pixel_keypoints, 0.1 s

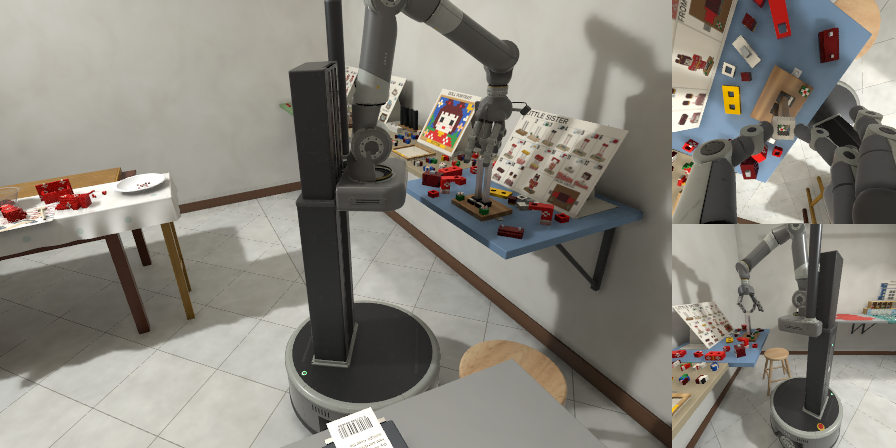R 498 -235 1355, 6 89 45, -68 37 -64, 27, tips 0 -27 175, 30 94 177, 0 24 178, -30 99 175. Base. Camera 1427, -7 -89 -45

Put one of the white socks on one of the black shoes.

R657335502655389498650393505t500504498i500501500m500494498r500500500 B500500500
